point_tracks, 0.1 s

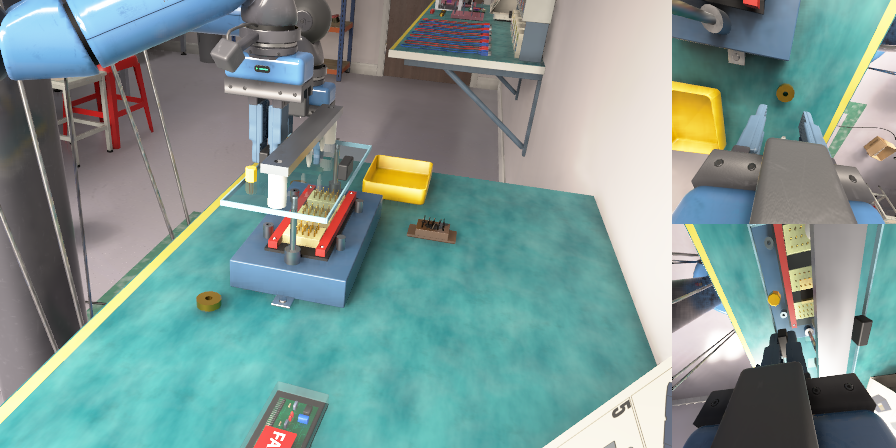R -85 -90 744, -7 89 45, 97 16 -19, 11. L -59 -123 1028, -6 89 45, -97 -16 18, 48. Base. Camera 425, 6 -89 -45
0: (268.9, 53.0, 0.691)
1: (255.6, 149.0, 0.747)
2: (279.3, 152.6, 0.741)
10: (303.8, 82.9, 0.973)
11: (282.4, 149.3, 1.034)
12: (320.0, 154.9, 1.021)
base: (0.000, 0.000, 0.000)

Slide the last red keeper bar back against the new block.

0: (278.4, 46.2, 0.721)
1: (269.9, 139.6, 0.777)
2: (284.5, 141.6, 0.773)
10: (303.9, 82.9, 0.973)
11: (282.6, 149.3, 1.034)
12: (320.3, 154.8, 1.021)
